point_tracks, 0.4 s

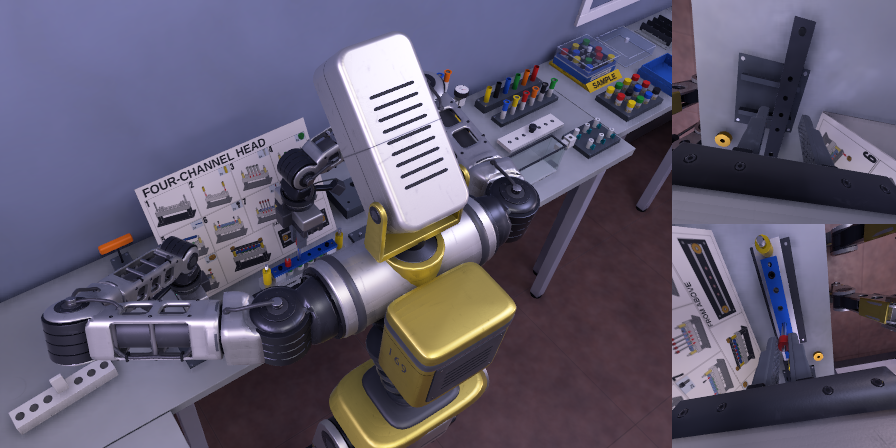R -79 32 1324, -4 65 76, 56 64 -52, 12. L -303 194 1331, -3 65 76, -56 -64 52, 38. Base. Camera 1216, 3 -65 -76
0: (297.2, 199.8, 1.233)
1: (293.8, 233.1, 1.333)
2: (301.9, 243.0, 1.316)
10: (184.4, 281.5, 1.240)
11: (187.2, 304.3, 1.347)
12: (199.1, 323.8, 1.316)
base: (0.000, 0.000, 0.000)

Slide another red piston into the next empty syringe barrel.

0: (297.1, 201.6, 1.237)
1: (295.3, 236.4, 1.334)
2: (300.3, 242.6, 1.323)
10: (184.4, 281.5, 1.240)
11: (187.2, 304.2, 1.347)
12: (199.1, 323.7, 1.316)
